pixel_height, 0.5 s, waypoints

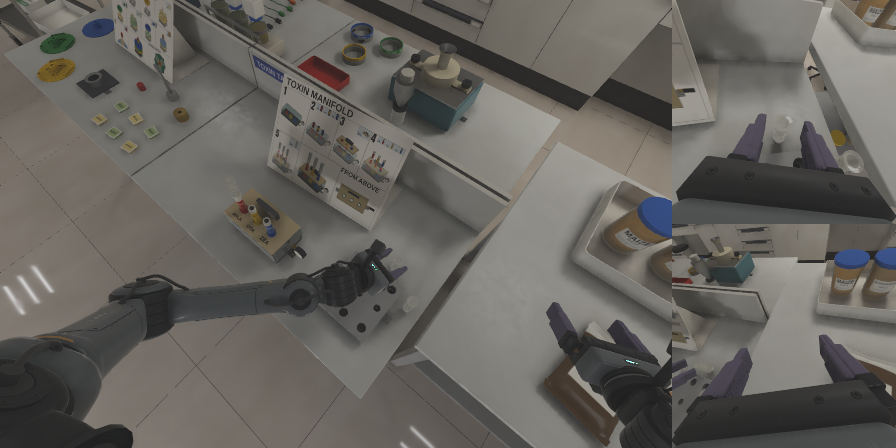R 441 556 93, 24 58 78, 95 0 -30, 94. L 146 732 267, 68 57 46, 56 0 -83, 49. Base. Head 29 63. Camera 835, 0 89 46, 100 0 0

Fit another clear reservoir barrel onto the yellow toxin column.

R585320279 L396264043500500500494 E501500
